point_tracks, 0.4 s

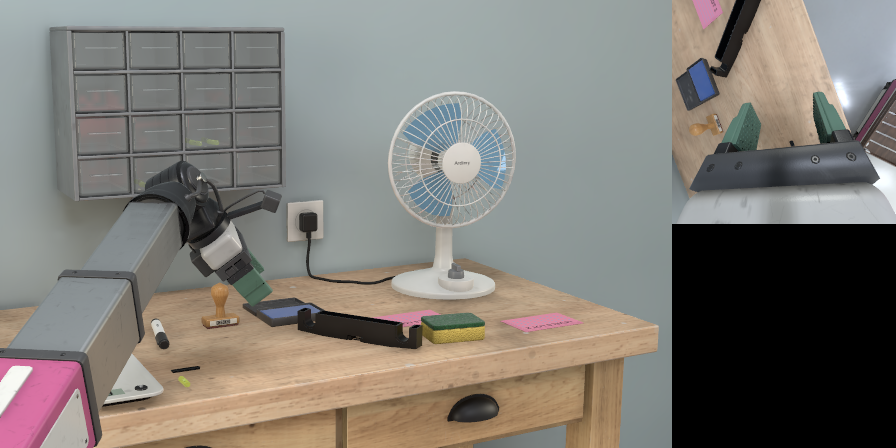R -123 86 1472, 55 71 43, 23 37 -90, 66. Camera 1373, 0 -98 -18
0: (203.4, 223.2, 1.420)
1: (248.3, 268.7, 1.511)
2: (257.1, 293.1, 1.433)

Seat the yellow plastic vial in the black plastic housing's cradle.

0: (145.4, 275.7, 1.392)
1: (192.9, 318.4, 1.485)
2: (214.2, 333.3, 1.411)
